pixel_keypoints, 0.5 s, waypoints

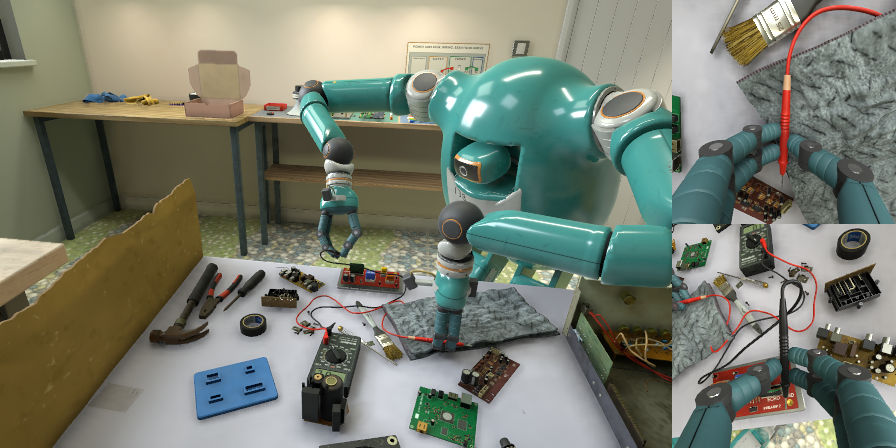R 9 61 932, 1 98 -18, -94 7 33, 4, tips 0 -10 145, 12 11 146, -12 11 146. L 198 212 759, -2 91 41, 21 -39 89, 4, tips 0 11 145, 12 -10 146, -12 -10 147. Base. Camera 525, 2 -91 -41

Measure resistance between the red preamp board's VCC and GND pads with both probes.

R502462500507538501499539499t500515492i500488495m500486494 L617556475608638474609647480t500484493i500513494m500513495 B500500500
